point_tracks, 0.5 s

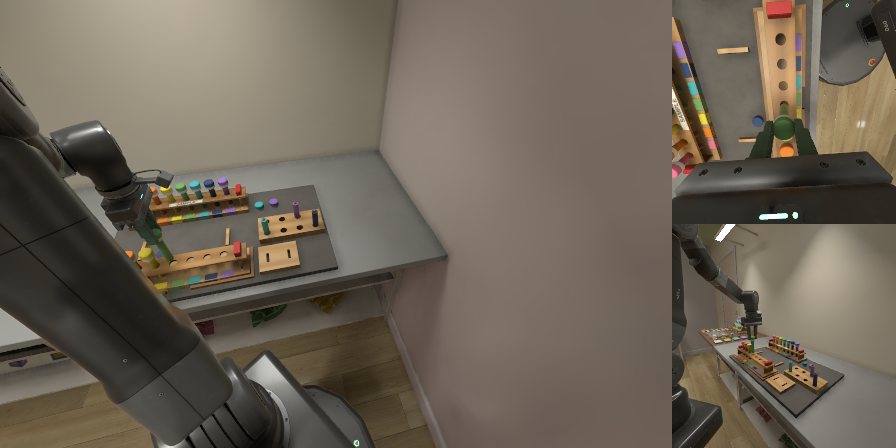R -423 23 635, 0 70 71, 26 69 -68, 28. Base. Camera 654, 0 -70 -71
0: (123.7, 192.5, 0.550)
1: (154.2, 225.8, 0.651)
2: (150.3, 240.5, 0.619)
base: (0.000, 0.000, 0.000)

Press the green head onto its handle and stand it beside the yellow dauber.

0: (131.0, 202.6, 0.569)
1: (159.1, 234.8, 0.667)
2: (156.4, 246.5, 0.641)
